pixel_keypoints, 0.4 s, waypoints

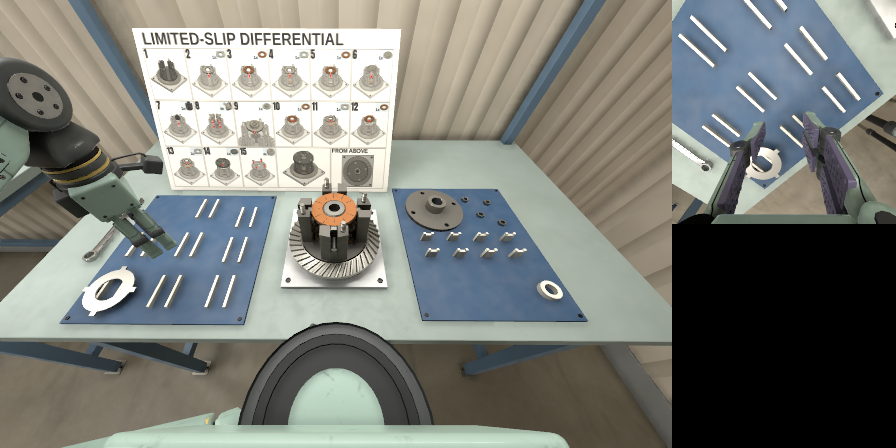R -344 23 424, 1 64 77, 70 54 -46, 46. Base. Head 0 50. Camera 459, 0 -64 -77

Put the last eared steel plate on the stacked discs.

R188512555249552542255583546
